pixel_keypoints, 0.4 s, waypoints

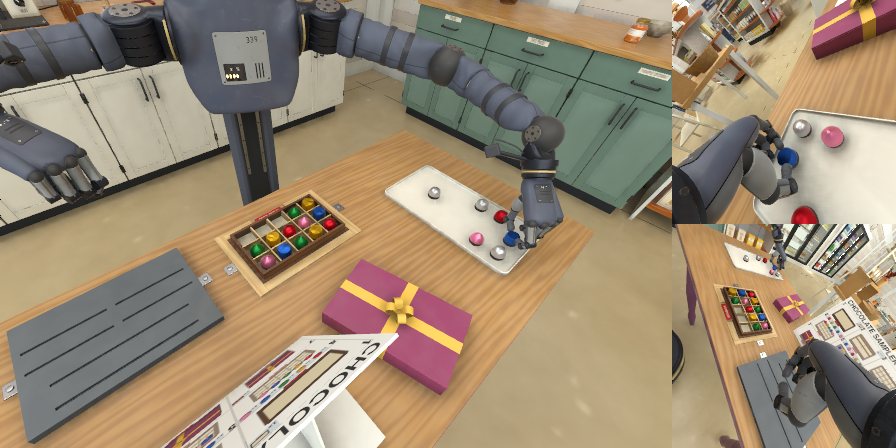R -386 -41 482, -4 69 72, 98 16 -10, 0, tips 17 35 107, 18 58 108, 7 43 74, -10 40 66, -21 39 60. L 393 32 696, -4 69 72, -4 -72 69, 13, tips 17 -26 107, 17 -65 108, 6 -44 68, -10 -40 61, -21 -40 55. Base. Camera 515, 4 -69 -72

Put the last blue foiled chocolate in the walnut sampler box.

R199352500242456501256460500t500500500i500500500m500501500r500500499l500501499 L701430446669491450674504455t500498499i500504499m500500499r500499499l500499499 B500500500
